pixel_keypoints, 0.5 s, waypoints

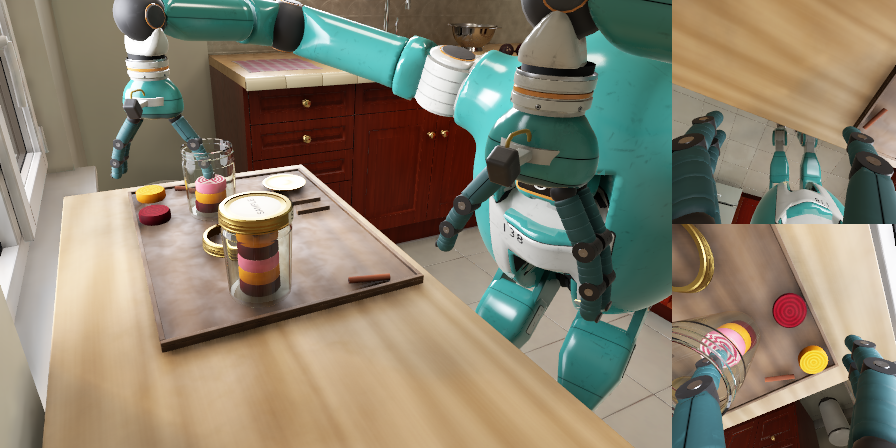R -286 -92 800, -2 89 45, -100 -2 0, 126, tips 0 -74 146, 12 74 147, -12 74 146. L 167 39 451, -2 89 45, -71 -33 63, 126, tips 0 75 145, 12 -74 147, -12 -74 147. Base. Camera 363, 2 -89 -45

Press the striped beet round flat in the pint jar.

R317311502t500499500i500500500m500500500 L703375500 B500500500
